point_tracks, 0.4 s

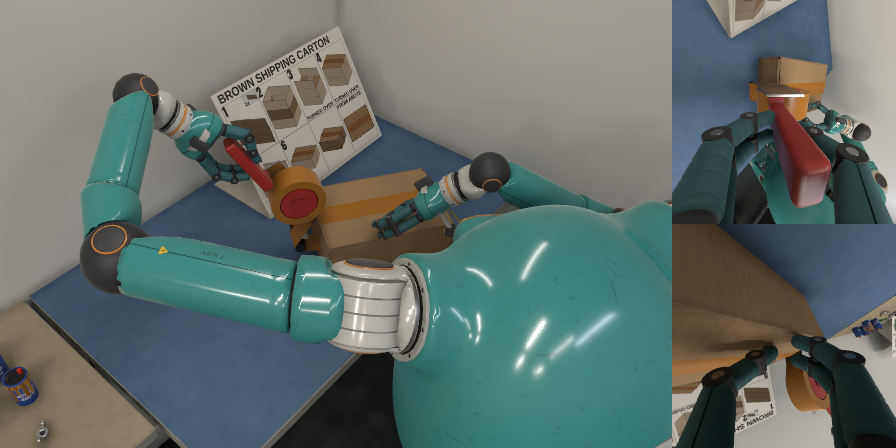R 94 0 1225, -77 39 51, -35 41 -84, 14, tips 0 -15 145, 12 16 147, -12 15 146. L -160 -109 1126, 65 39 66, 70 -63 -32, 17, tips 0 17 145, 12 -17 146, -12 -17 147. Base. Camera 1786, 0 -73 -69
0: (434.4, 197.9, 1.163)
1: (385.3, 219.5, 1.239)
2: (380.4, 226.6, 1.210)
3: (0.000, -0.015, 0.145)
4: (0.012, 0.016, 0.147)
5: (-0.012, 0.015, 0.146)
10: (194.0, 131.0, 1.047)
11: (253.4, 156.2, 1.120)
12: (240.0, 169.7, 1.132)
13: (0.000, 0.017, 0.145)
14: (0.012, -0.017, 0.146)
15: (-0.012, -0.017, 0.147)
base: (0.000, 0.000, 0.000)

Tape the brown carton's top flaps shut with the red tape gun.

0: (432.8, 200.4, 1.171)
1: (385.7, 221.3, 1.253)
2: (378.8, 230.9, 1.213)
3: (0.000, -0.028, 0.148)
10: (179.3, 155.4, 1.073)
11: (243.9, 168.2, 1.134)
12: (238.6, 177.3, 1.145)
13: (0.000, -0.009, 0.131)
14: (0.012, 0.005, 0.138)
15: (-0.012, 0.005, 0.138)
